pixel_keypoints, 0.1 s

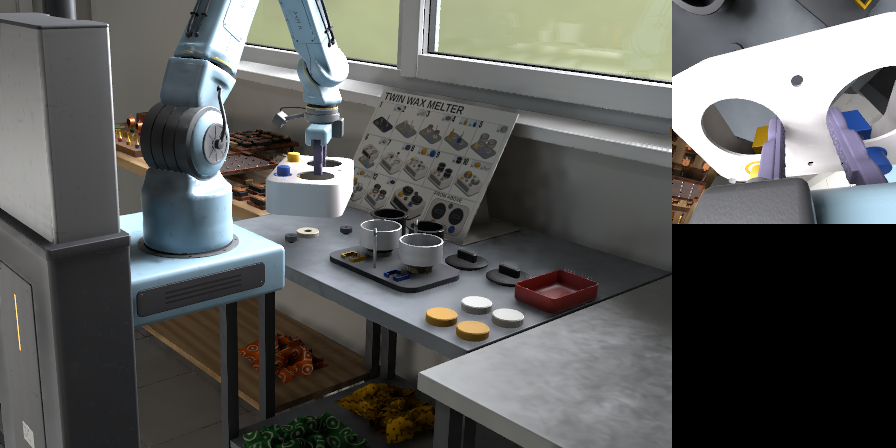R -30 -121 1717, -2 95 30, -13 29 -95, 36. Base. Camera 556, 2 -96 -29

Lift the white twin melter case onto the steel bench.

R467324520470406517462413524
